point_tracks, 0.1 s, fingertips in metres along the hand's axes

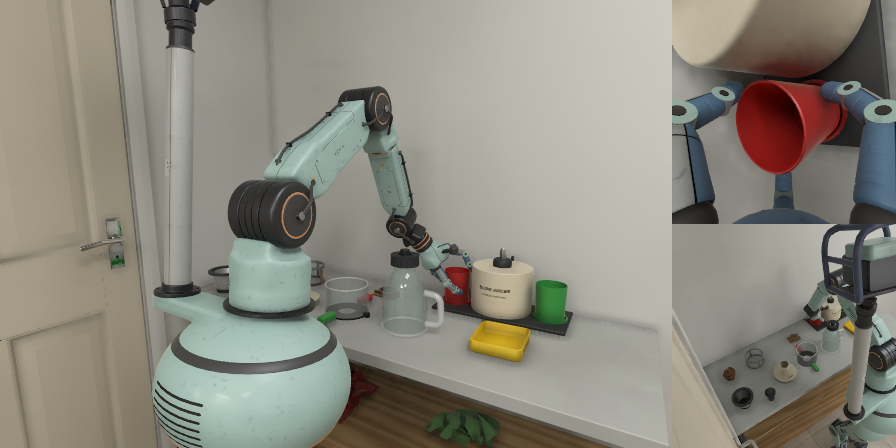R 360 165 1215, 70 69 19, -71 70 5, 80, tips 0 -50 147, 41 23 146, -41 23 146. Base. Camera 449, -2 -99 -17
0: (430.8, 251.6, 1.192)
1: (469.8, 267.4, 1.213)
2: (445.1, 291.0, 1.218)
3 thumb: (0.000, -0.050, 0.147)
4 index: (0.041, 0.023, 0.146)
5 middle: (-0.041, 0.023, 0.146)
base: (0.000, 0.000, 0.000)

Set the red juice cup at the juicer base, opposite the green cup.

0: (430.8, 251.9, 1.192)
1: (471.0, 266.6, 1.213)
2: (443.9, 292.5, 1.218)
3 thumb: (0.000, -0.057, 0.147)
4 index: (0.048, 0.028, 0.146)
5 middle: (-0.048, 0.028, 0.146)
